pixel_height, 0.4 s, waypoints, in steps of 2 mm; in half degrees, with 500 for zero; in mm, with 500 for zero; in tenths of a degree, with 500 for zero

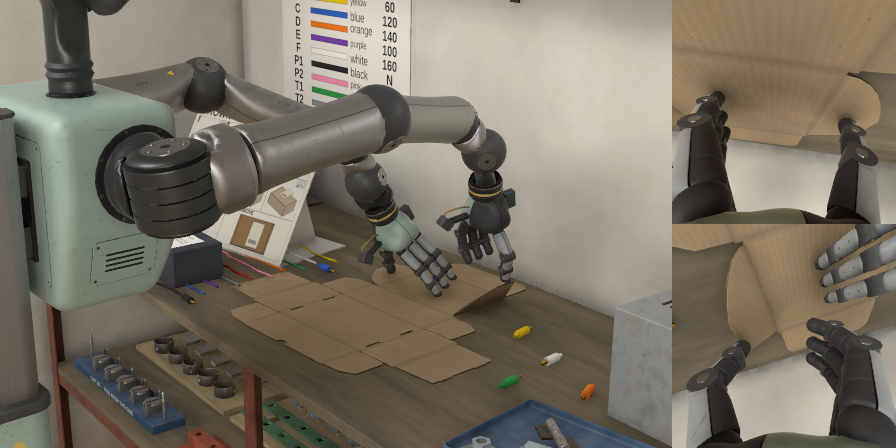R 272 656 1880, 11 95 30, -47 -21 86, 66, tips 0 -50 146, 23 34 146, 0 34 146, -23 34 146. L 147 717 1984, 42 87 26, -63 7 77, 126, tips 0 75 145, 23 -73 147, 0 -74 147, -23 -74 147. Base. Camera 1591, 0 30 96, 100 1 0

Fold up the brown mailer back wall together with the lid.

R501264470520492517477t500517498i500492500m500492500r500492500 L414276434499500501500t500496502i500501500 B500500501
